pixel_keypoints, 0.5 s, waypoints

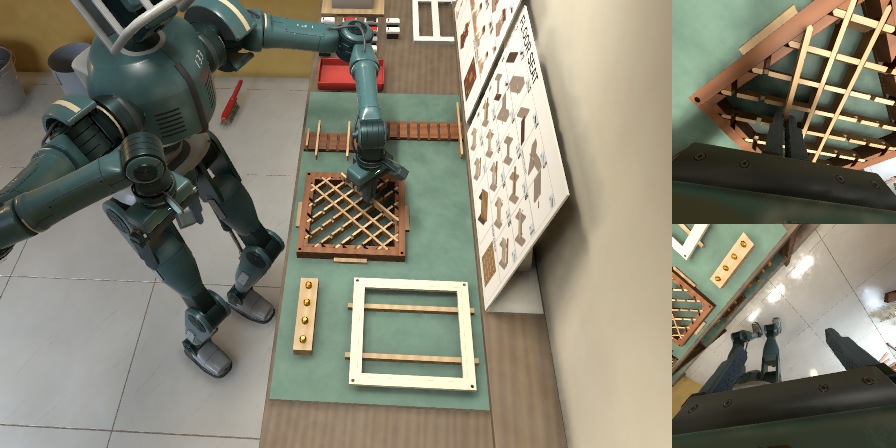R -289 27 1089, 2 62 79, -55 67 -51, 110. L 82 -71 1513, 1 61 79, -75 53 -40, 5. Base. Camera 2057, -2 -62 -79

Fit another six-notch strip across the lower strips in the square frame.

R322456500 L533407501529460502534454500 B500500500
